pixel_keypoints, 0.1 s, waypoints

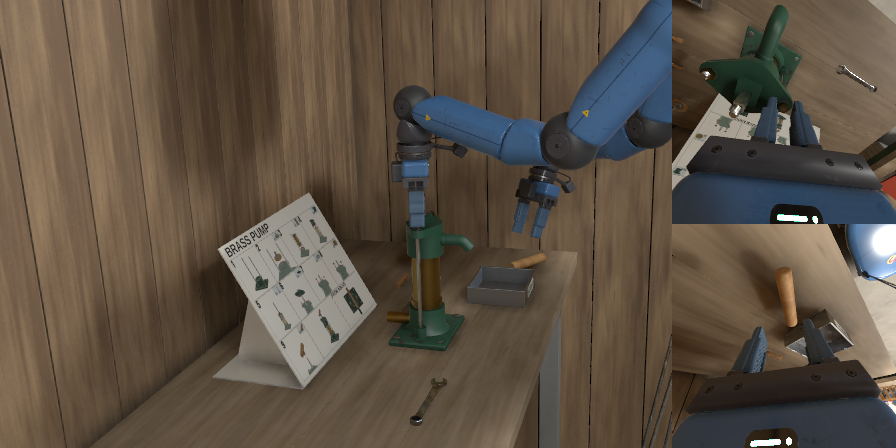R 472 16 2078, -26 96 5, 55 19 -81, 51. L 159 -10 1654, 6 96 27, -10 28 -96, 21. Base. Camera 1497, -6 -96 -27

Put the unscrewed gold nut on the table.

R702438499678504500699513500 L577401500576495501583486499 B500500500
